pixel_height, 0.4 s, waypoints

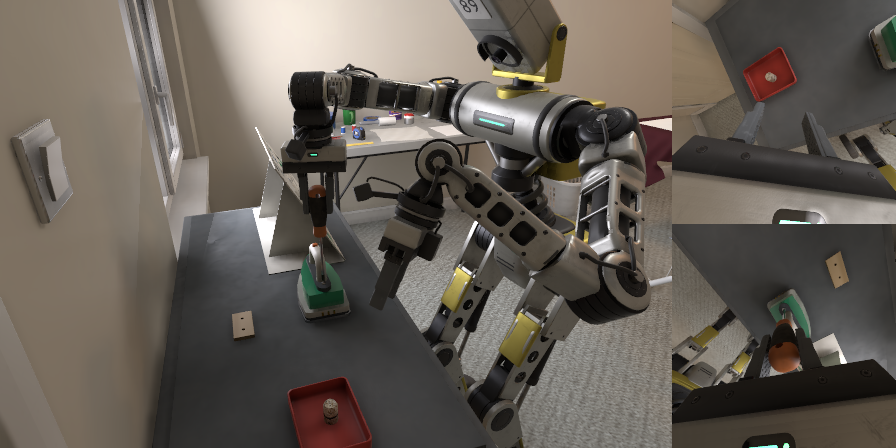R -47 324 757, 0 100 0, -100 0 6, 33. L 56 381 548, -37 91 -18, 36 32 88, 54. Base. Camera 574, -2 43 90, 100 4 0

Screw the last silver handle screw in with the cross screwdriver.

R318205249500400500468 L384293193 B500500500
